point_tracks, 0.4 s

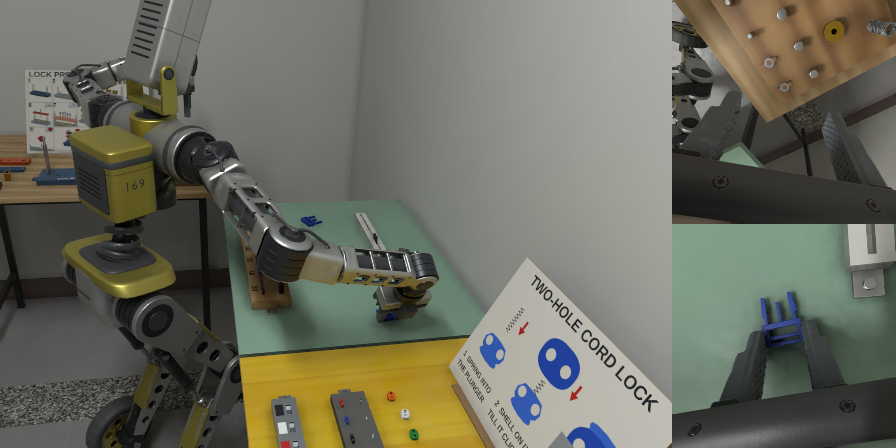R 120 208 1321, -23 55 80, 94 -10 34, 31. L -504 -345 1855, -7 89 45, 52 -35 78, 70. Base. Camera 790, 7 -89 -45
0: (405.1, 290.5, 1.224)
1: (377.5, 316.2, 1.312)
2: (397.6, 312.9, 1.329)
10: (175.2, 77.2, 1.801)
11: (187.3, 112.1, 1.890)
12: (166.7, 117.9, 1.820)
base: (0.000, 0.000, 0.000)

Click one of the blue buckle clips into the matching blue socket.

0: (407.0, 275.1, 1.207)
1: (384.9, 301.7, 1.299)
2: (392.7, 300.0, 1.306)
